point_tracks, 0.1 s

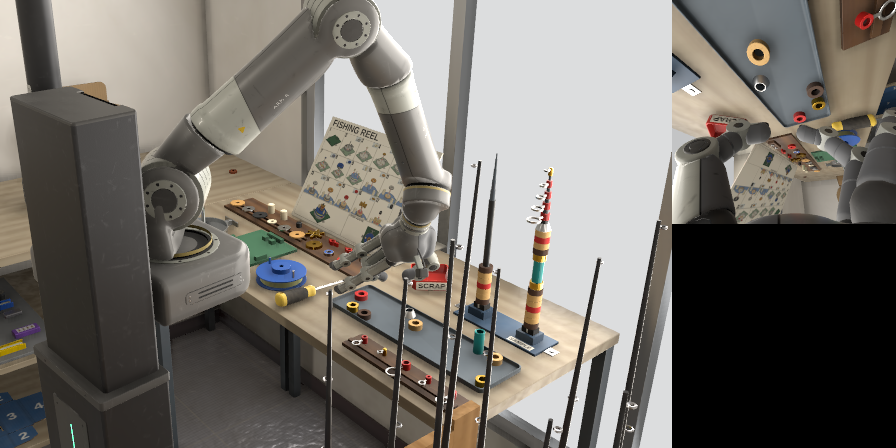R 123 115 1663, -17 65 74, -97 2 -24, 31, tips 0 -29 158, 30 125 157, 0 26 160, -30 125 157. Base. Camera 856, 1 -92 -39
0: (406.3, 241.5, 1.574)
1: (404.4, 276.6, 1.669)
2: (381.4, 277.5, 1.657)
3: (0.000, -0.029, 0.158)
4: (0.030, 0.125, 0.157)
5: (0.000, 0.026, 0.160)
6: (-0.030, 0.125, 0.157)
base: (0.000, 0.000, 0.000)

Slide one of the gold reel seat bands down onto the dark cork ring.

0: (384.9, 244.2, 1.592)
1: (380.9, 278.5, 1.688)
2: (358.6, 280.5, 1.671)
6: (-0.030, 0.124, 0.158)
